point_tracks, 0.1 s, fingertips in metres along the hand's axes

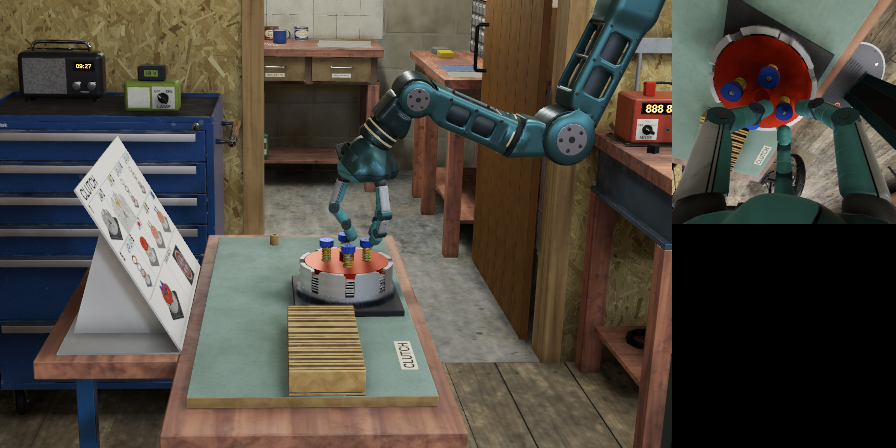R 51 14 1647, -1 96 27, 100 2 -1, 31, tips 0 -23 152, 20 12 152, -21 12 153. Base. Camera 597, 2 -96 -27
0: (367.4, 160.7, 1.616)
1: (350.7, 231.2, 1.648)
2: (381.1, 231.7, 1.647)
3 thumb: (0.000, -0.023, 0.152)
4 index: (0.020, 0.012, 0.152)
5 middle: (-0.021, 0.012, 0.153)
base: (0.000, 0.000, 0.000)

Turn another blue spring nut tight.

0: (367.3, 166.1, 1.618)
1: (350.6, 236.4, 1.650)
2: (380.8, 236.9, 1.650)
3 thumb: (0.000, -0.022, 0.152)
4 index: (0.020, 0.011, 0.152)
5 middle: (-0.019, 0.011, 0.153)
